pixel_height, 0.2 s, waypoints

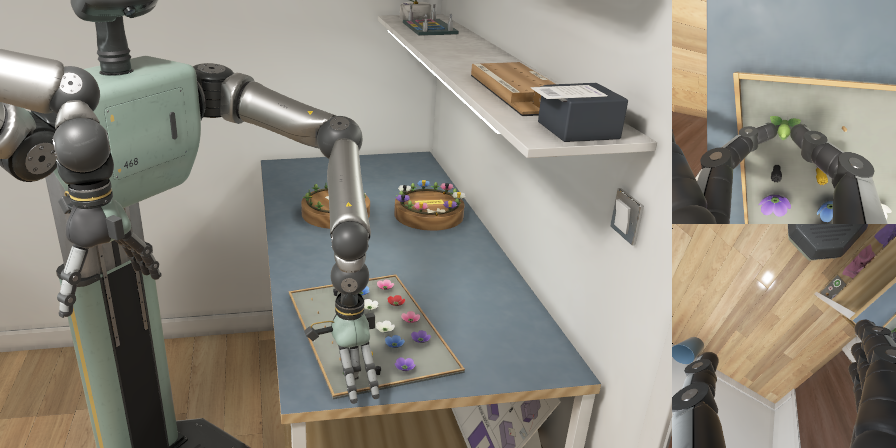R -362 552 894, 0 100 0, 60 0 80, 126, tips 0 -75 145, 23 74 147, 0 74 147, -23 74 147. L 23 915 1136, 0 100 0, -28 0 96, 12, tips 0 16 145, 23 -103 129, 0 -14 146, -23 -103 129. Base. Camera 944, 0 45 89, 100 1 0

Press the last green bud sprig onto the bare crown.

R107284392500500500500 L349369029500500500488t500496500i500502502m500506498r500502502 B500500499
